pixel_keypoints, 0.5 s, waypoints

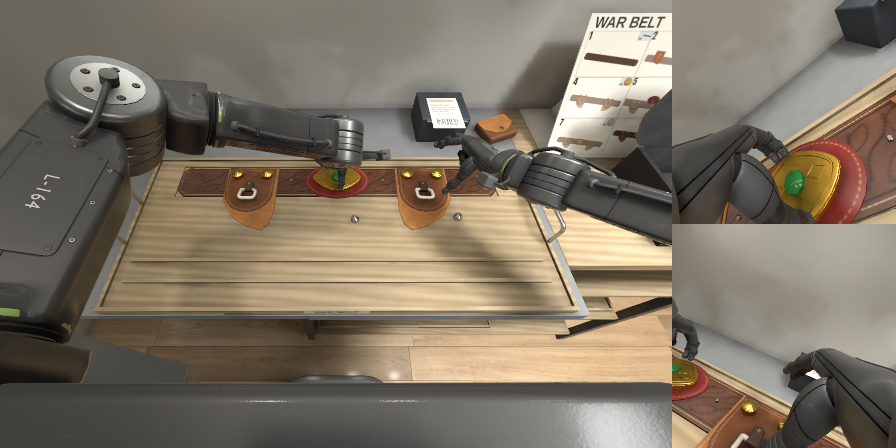R 216 -115 593, -45 23 86, -3 -97 25, 81, tips 13 -10 103, 20 89 104, 5 90 105, -8 34 55, -18 33 50. L 3 -117 673, 0 53 85, 20 83 -52, 64, tips 13 -2 104, 20 -77 105, 5 -79 105, -9 -34 55, -18 -33 50. Base. Head 0 58. Camera 552, 0 -53 -85

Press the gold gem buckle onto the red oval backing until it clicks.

R661371500t500500500i500500500m500500500r500500500l500500500 L500359498503437506498406492t500494500i500507500m500509500r501500500l500501500 B500500500
